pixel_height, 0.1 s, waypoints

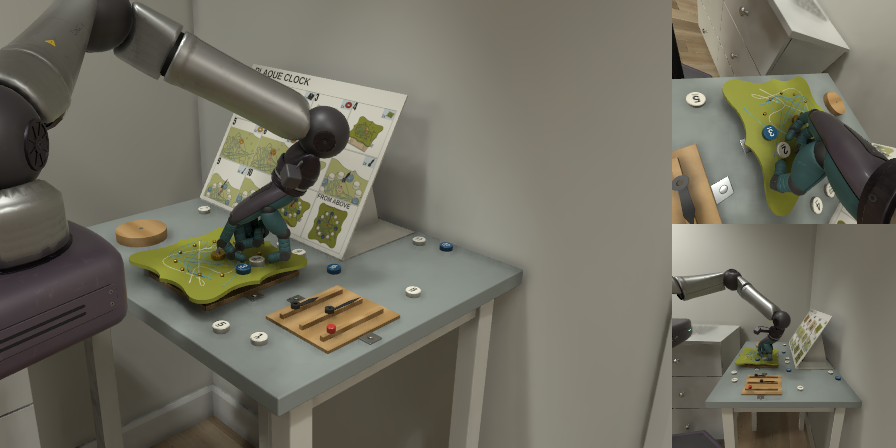R -115 475 1022, 6 100 -3, -98 6 17, 20, tips 16 22 107, 17 71 108, 6 44 67, -10 42 59, -22 41 53. Base. Camera 507, 1 37 93, 100 -2 0

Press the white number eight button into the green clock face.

R256263032500499500499t500501500i500500499m500500506r500499505l500499503 B500500500
